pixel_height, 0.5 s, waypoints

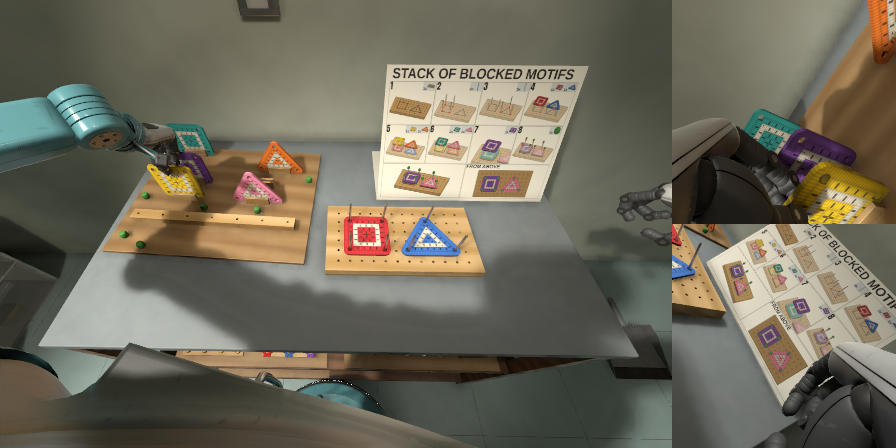R 552 400 273, -7 99 10, -50 -12 86, 9, tips 18 30 107, 18 64 107, 7 43 74. L -380 411 444, -26 97 2, -7 0 -100, 0, tips 15 -39 124, 24 -53 126, 7 -54 125. Base. Head 14 55. Camera 521, 0 82 57, 100 0 0

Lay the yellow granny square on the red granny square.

R632226122499499500501t500500500i500500500m500500500 L162147173493491492500t502481493i497511495m499508496 B500500500 E500500
